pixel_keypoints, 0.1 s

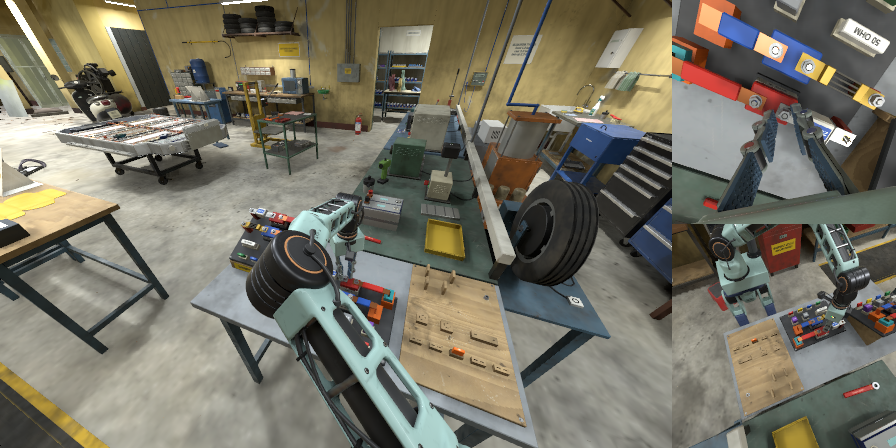R 33 175 787, 0 81 59, -95 19 -26, 22. Base. Camera 691, 0 -81 -59

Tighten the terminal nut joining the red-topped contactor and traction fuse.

R509534496513567503504576491 B500500500
